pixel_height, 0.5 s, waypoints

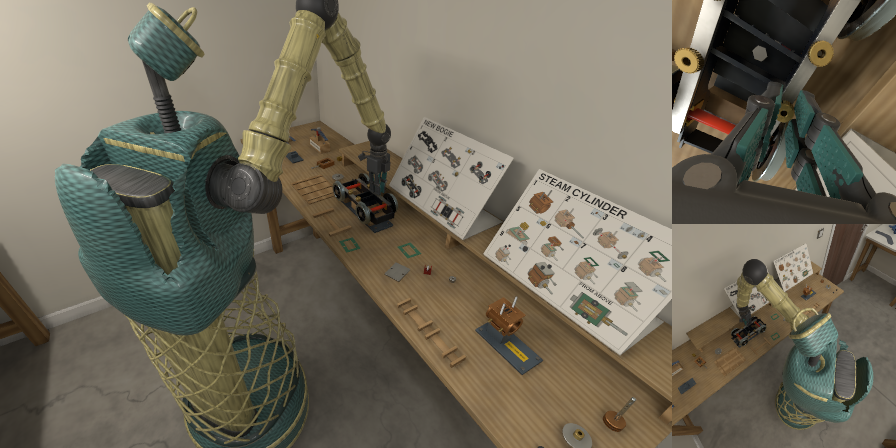R 142 767 1263, 1 100 0, 74 -1 67, 15. Base. Camera 883, -2 60 80, 100 4 0

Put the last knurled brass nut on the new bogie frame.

R376185126500500500515 B500500501
